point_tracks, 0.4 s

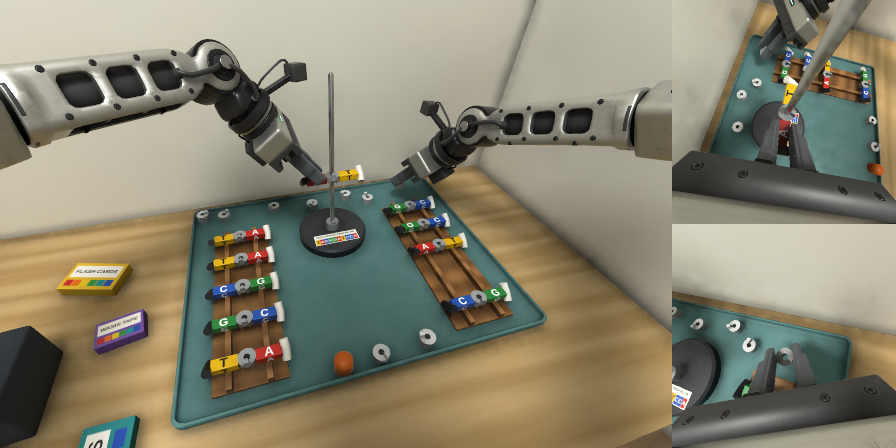R 143 -102 669, -43 26 86, 74 -45 50, 22. L -35 -85 513, 59 48 65, 27 64 -72, 15. Base. Head -12 42. Camera 429, 0 -75 -66
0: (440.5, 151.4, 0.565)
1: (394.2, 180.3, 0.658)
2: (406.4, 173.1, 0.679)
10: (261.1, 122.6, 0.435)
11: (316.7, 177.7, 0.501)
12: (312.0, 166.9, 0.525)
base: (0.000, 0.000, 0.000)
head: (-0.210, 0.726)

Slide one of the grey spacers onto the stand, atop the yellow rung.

0: (440.5, 151.3, 0.564)
1: (397.5, 178.3, 0.663)
2: (403.2, 174.9, 0.673)
10: (268.2, 165.8, 0.481)
11: (317.2, 208.5, 0.552)
12: (314.7, 201.9, 0.567)
